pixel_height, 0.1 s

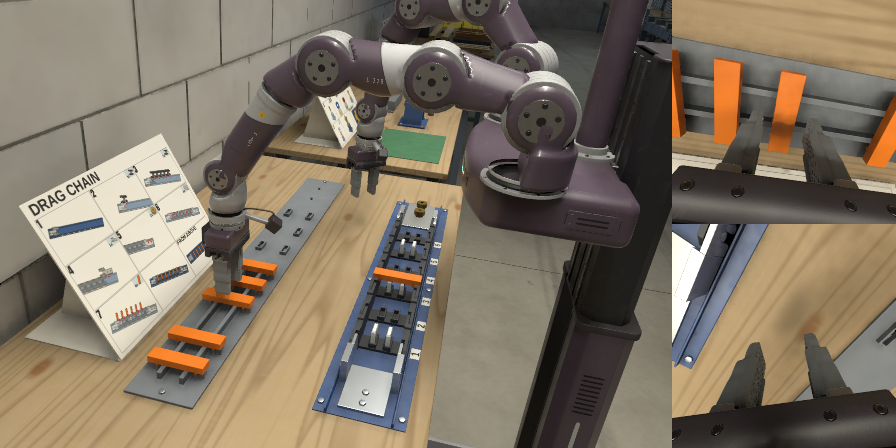R 115 577 1400, 0 100 1, -86 0 -51, 42. L -167 590 930, 1 100 0, -25 0 -97, 42. Base. Camera 656, 3 44 90, 100 -7 0

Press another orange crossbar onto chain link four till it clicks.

R363189079 L227281064500500501500 B500500500
